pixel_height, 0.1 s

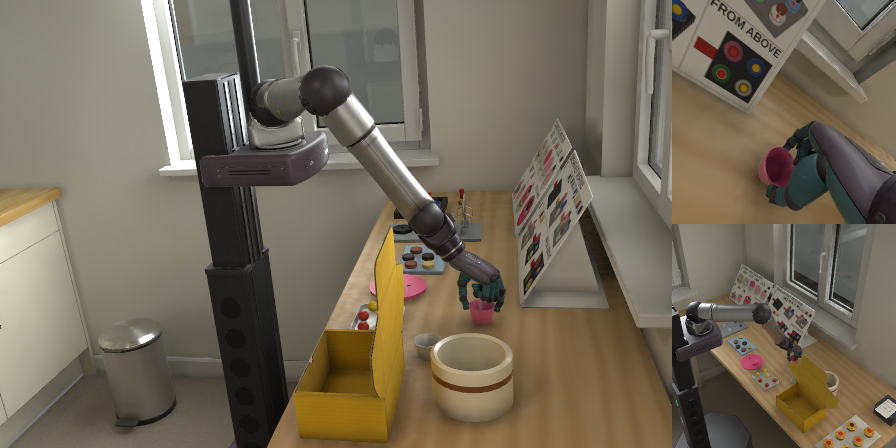R 259 675 1330, 0 100 0, 94 0 -35, 34, tips 15 12 124, 15 78 125, 6 43 70, -10 40 63, -21 39 57. Base. Camera 719, -3 32 95, 100 10 0

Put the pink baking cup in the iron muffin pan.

R477287074500497500485t501508499i501493499m500500498r500500497l501500498 B500500500
